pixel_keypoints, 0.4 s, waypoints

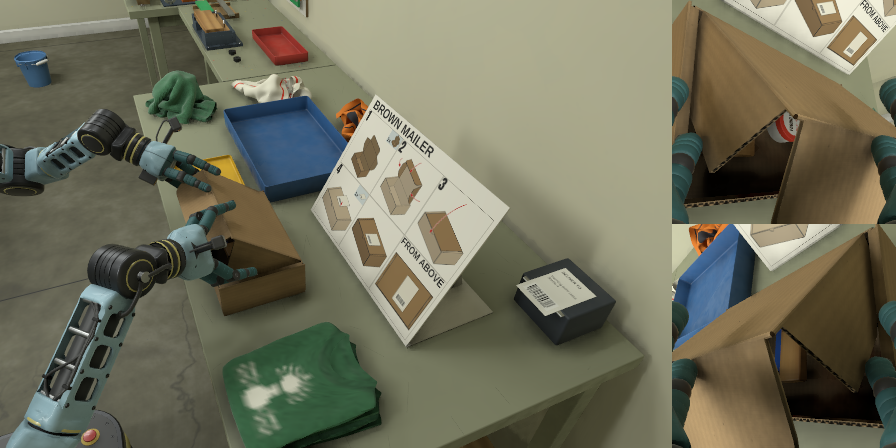R -180 31 868, 49 -15 86, 31 95 -1, 104, tips 19 -60 131, 19 60 131, -19 59 131, -19 -63 131. L -251 -78 994, 88 44 18, 25 -11 -96, 104, tips 18 60 131, 19 -60 131, -19 -59 131, -19 63 130. Base. Camera 1579, 2 -77 -64

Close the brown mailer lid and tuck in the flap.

R344556505385482503408587502t500500500i500500500m500502500r500509502 L316404509373436507373453511t500500500i500500500m500499501r500491503 B500500500
